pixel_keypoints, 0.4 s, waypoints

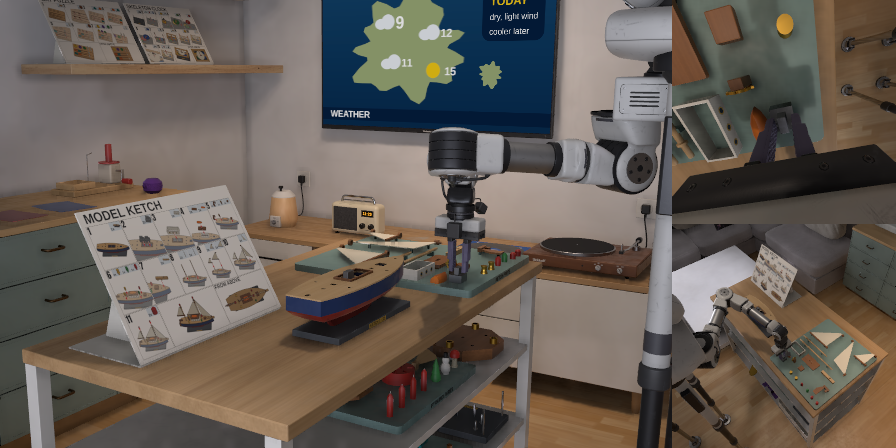R 294 102 1904, 0 98 20, 86 11 -50, 22. Base. Camera 521, 0 -98 -19

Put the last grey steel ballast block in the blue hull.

R622489500617561497625563503 B500500500
